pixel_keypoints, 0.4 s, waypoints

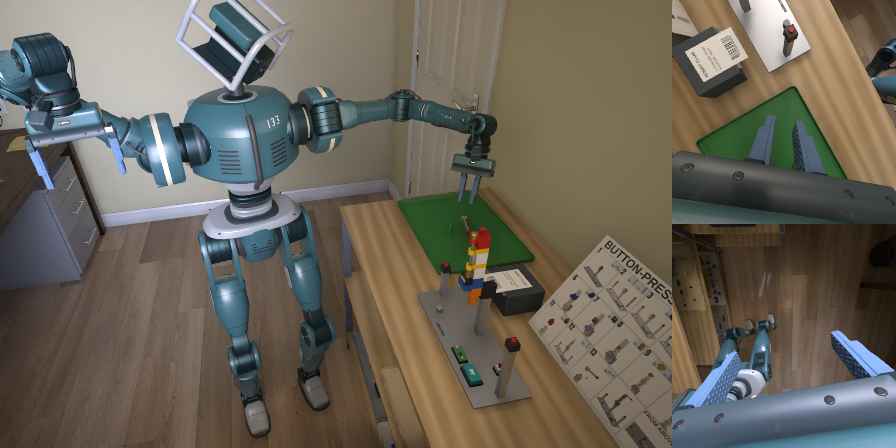R -456 -91 830, 4 83 56, -92 25 -31, 110. L 376 -73 1310, -14 96 26, -85 -25 46, 22. Base. Camera 916, -4 -83 -56

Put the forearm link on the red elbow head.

R227330500 L631412625621466599635468608 B500500500
